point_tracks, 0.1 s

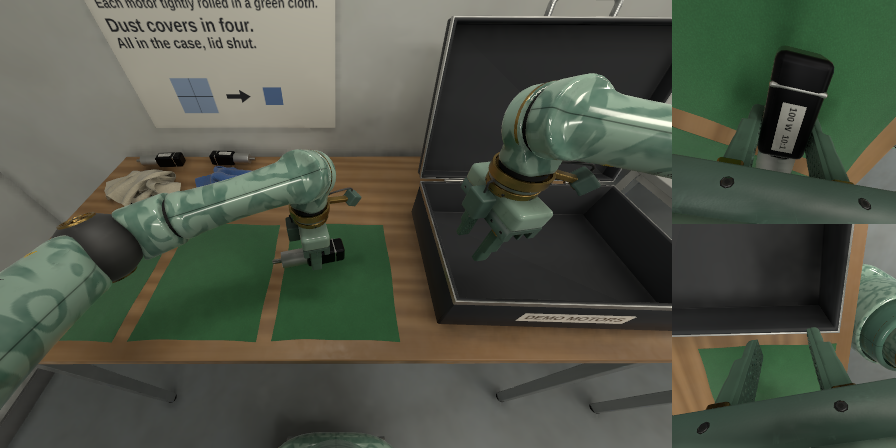R 229 28 424, 0 66 76, 17 74 -65, 44. L -46 67 541, 0 67 74, 23 72 -65, 38. Base. Head 0 49. Camera 522, 0 -66 -75
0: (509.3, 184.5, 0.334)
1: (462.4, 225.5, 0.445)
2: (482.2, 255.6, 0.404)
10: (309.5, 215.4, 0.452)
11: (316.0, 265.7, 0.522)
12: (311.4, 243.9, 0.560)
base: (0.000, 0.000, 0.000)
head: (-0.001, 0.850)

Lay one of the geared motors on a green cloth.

0: (509.5, 184.6, 0.333)
1: (462.5, 225.6, 0.444)
2: (482.2, 255.7, 0.403)
10: (327.2, 223.4, 0.455)
11: (329.2, 271.1, 0.528)
12: (327.3, 250.7, 0.562)
